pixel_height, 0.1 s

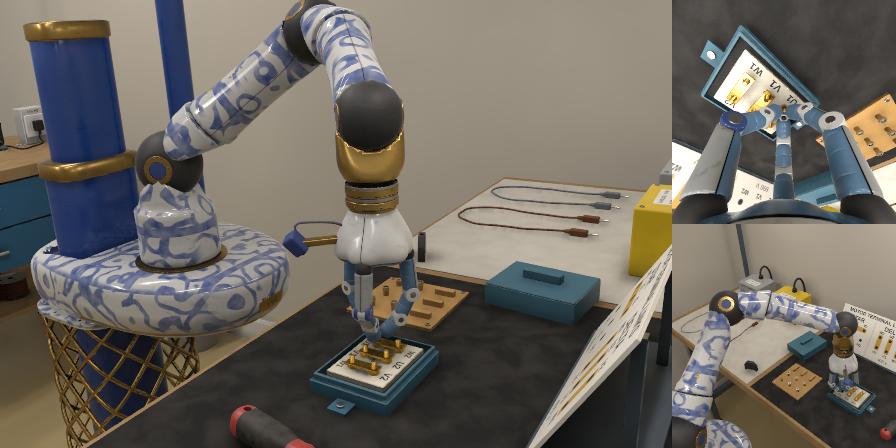R 31 352 687, 0 100 0, 35 0 94, 6, tips 0 -11 146, 9 6 146, -10 5 147. Base. Camera 402, -2 31 95, 100 5 0

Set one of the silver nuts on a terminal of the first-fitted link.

R376328046500500500494t500503498i496497498m505497498 B500500500
